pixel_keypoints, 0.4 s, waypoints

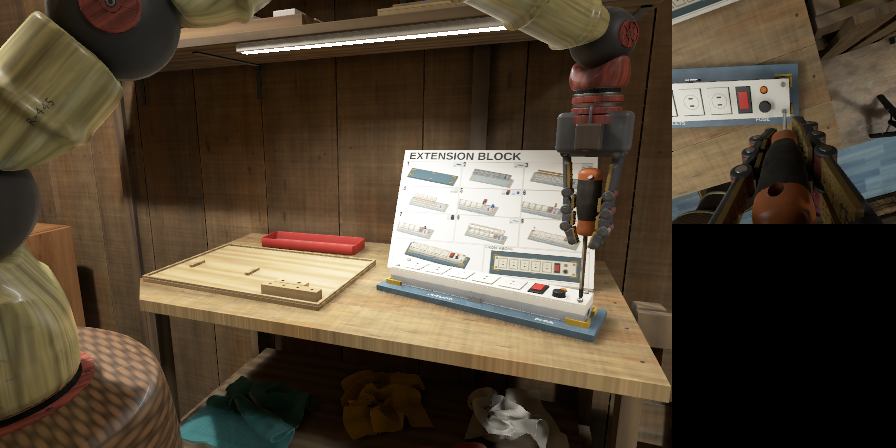R 378 14 689, 3 98 21, 78 11 -62, 27. Base. Camera 1130, -2 -98 -21

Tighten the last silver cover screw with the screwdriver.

R756390497743511473755509519
